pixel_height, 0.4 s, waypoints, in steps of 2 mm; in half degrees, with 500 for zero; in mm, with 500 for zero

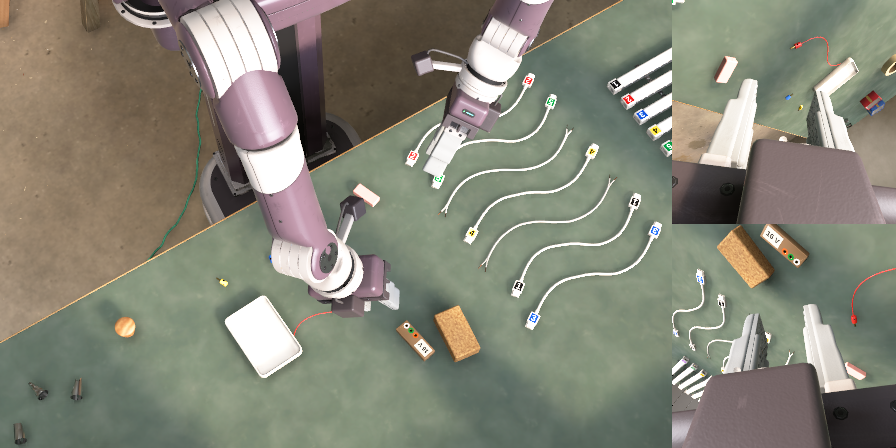R 35 1262 456, 41 91 6, -91 40 9, 31. L 124 1264 675, -40 80 -45, -16 -54 -82, 42. Camera 2270, -2 91 41, 100 2 0

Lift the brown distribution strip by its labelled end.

R404319478486456522500 L435157503
